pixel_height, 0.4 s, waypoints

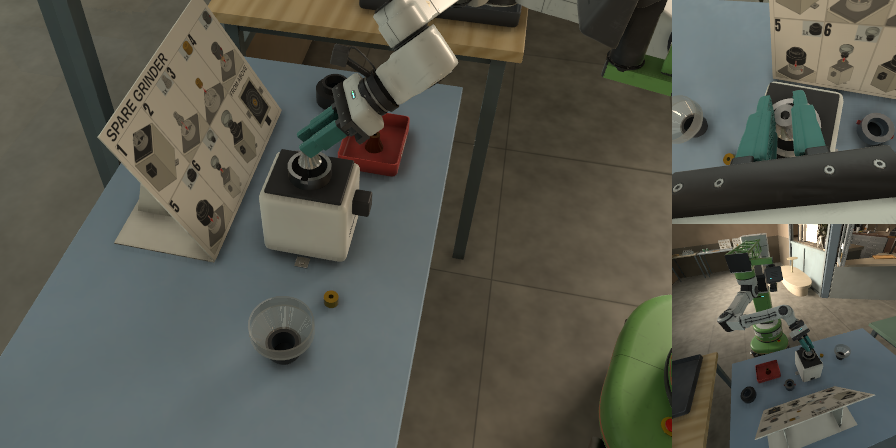R -44 757 835, -78 61 -12, -15 0 99, 20. Camera 981, 0 75 66, 100 0 0

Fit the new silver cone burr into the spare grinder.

R307142222500500500490
